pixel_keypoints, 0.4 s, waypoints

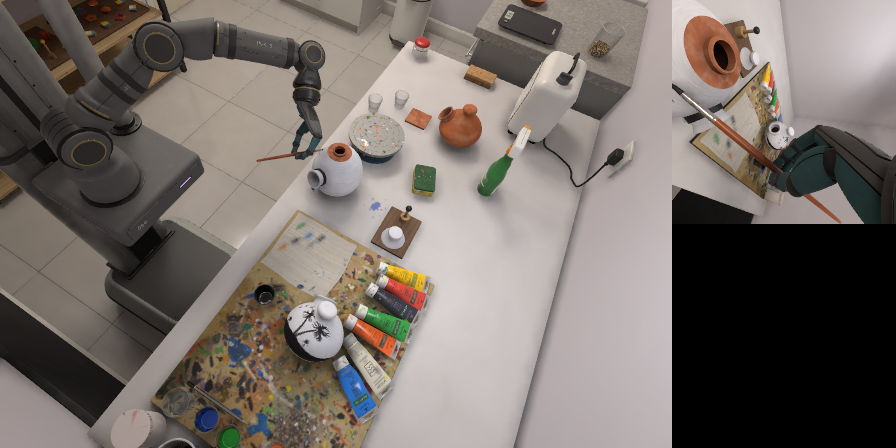R -95 -176 871, -57 74 37, 64 68 -37, 7, tips 13 33 104, 18 50 105, 4 54 105. Base. Camera 1633, 8 -49 -87

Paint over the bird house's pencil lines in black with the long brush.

R483325503454382504459390507t500501500i500498499m500500500 B500500500
